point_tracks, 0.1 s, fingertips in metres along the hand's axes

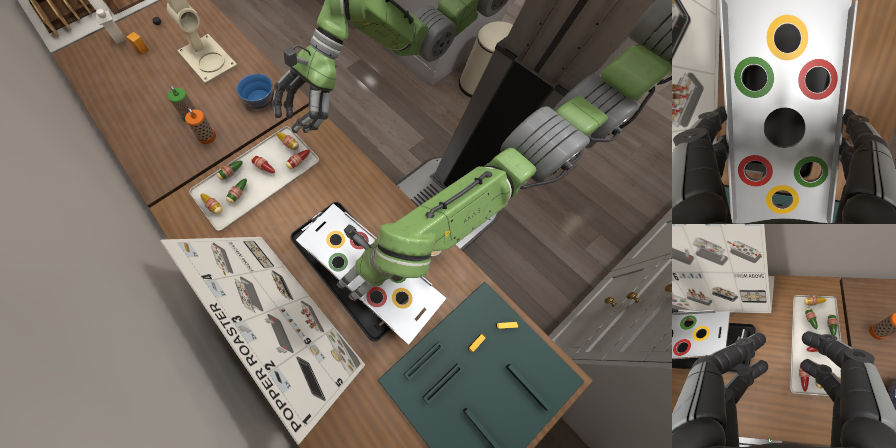R -94 -230 698, -46 71 53, -69 -66 29, 40, tips 18 -27 146, 18 28 147, -18 28 147, -18 -28 146. L 72 97 712, -12 24 96, 69 -68 25, 124, tips 18 71 147, 18 -69 147, -18 -69 147, -18 71 146. Base. Camera 1674, -3 -37 -93
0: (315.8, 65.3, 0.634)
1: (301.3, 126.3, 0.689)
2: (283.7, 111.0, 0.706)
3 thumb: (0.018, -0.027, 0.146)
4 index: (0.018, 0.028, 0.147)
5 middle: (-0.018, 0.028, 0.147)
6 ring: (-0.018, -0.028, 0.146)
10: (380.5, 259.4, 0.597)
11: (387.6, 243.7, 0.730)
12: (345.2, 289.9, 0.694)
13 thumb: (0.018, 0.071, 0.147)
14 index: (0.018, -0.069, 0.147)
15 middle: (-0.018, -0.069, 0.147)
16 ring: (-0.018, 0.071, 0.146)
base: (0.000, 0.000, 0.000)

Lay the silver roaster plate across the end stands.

0: (315.9, 65.1, 0.634)
1: (301.4, 126.1, 0.689)
2: (283.7, 110.7, 0.707)
3 thumb: (0.018, -0.028, 0.146)
6 ring: (-0.018, -0.028, 0.147)
10: (367.6, 250.7, 0.612)
11: (377.4, 240.4, 0.743)
12: (335.7, 276.5, 0.714)
13 thumb: (0.019, 0.046, 0.153)
14 index: (0.018, -0.028, 0.150)
15 middle: (-0.018, -0.031, 0.152)
16 ring: (-0.018, 0.028, 0.151)
